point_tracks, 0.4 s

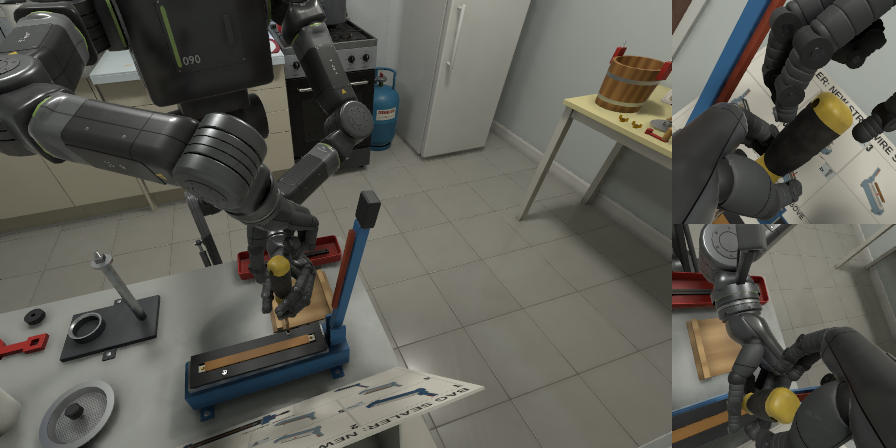R -89 58 512, -9 85 51, 49 -41 77, 57, tips 15 10 124, 24 83 125, 6 83 125, -10 40 66, -21 39 59. L -98 135 543, -29 76 -58, -95 -19 23, 8, tips 15 -35 125, 24 -58 126, 6 -58 125, -10 -41 66, -22 -39 60. Base. Camera 659, -1 -74 -68
0: (276.3, 190.2, 0.451)
1: (259.6, 274.7, 0.483)
2: (291.3, 249.3, 0.542)
3: (0.015, 0.010, 0.124)
4: (0.024, 0.083, 0.125)
5: (0.006, 0.083, 0.125)
6: (-0.010, 0.040, 0.066)
7: (-0.021, 0.039, 0.059)
10: (300.8, 246.6, 0.612)
11: (266.7, 304.1, 0.546)
12: (282.5, 308.5, 0.540)
13: (0.015, -0.035, 0.125)
14: (0.024, -0.058, 0.126)
15: (0.006, -0.058, 0.125)
16: (-0.010, -0.041, 0.066)
17: (-0.022, -0.039, 0.060)
base: (0.000, 0.000, 0.000)

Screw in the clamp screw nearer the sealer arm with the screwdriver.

0: (267.7, 188.6, 0.453)
1: (278.8, 276.3, 0.480)
2: (276.7, 246.8, 0.546)
3: (0.015, 0.011, 0.124)
5: (0.006, 0.082, 0.125)
10: (301.1, 246.4, 0.613)
11: (267.1, 303.7, 0.547)
12: (282.8, 308.0, 0.541)
13: (0.014, -0.035, 0.125)
14: (0.023, -0.058, 0.126)
15: (0.006, -0.058, 0.126)
16: (-0.011, -0.041, 0.066)
17: (-0.021, -0.039, 0.060)
